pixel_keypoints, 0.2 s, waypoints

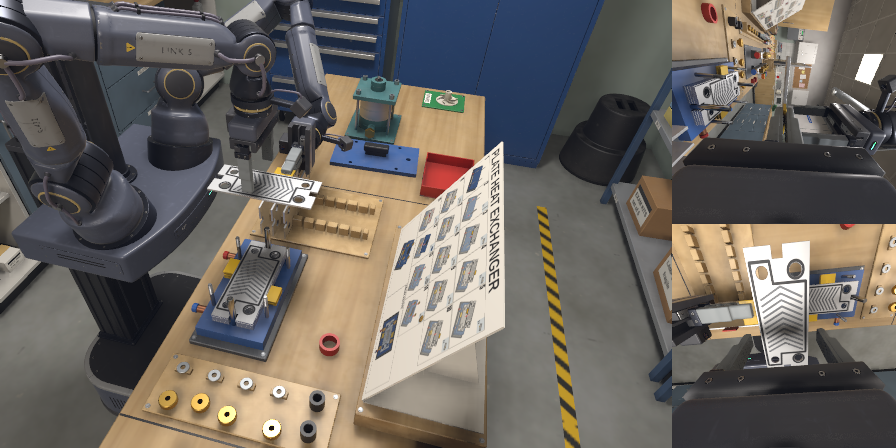R -143 -100 857, -5 74 67, -24 65 -73, 92. L -95 -102 916, -24 65 -72, 4 -74 -68, 3. Base. Camera 756, 4 -74 -67

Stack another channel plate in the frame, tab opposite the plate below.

R416335504432397504409448504 L468374500451416502451426498 B500500500
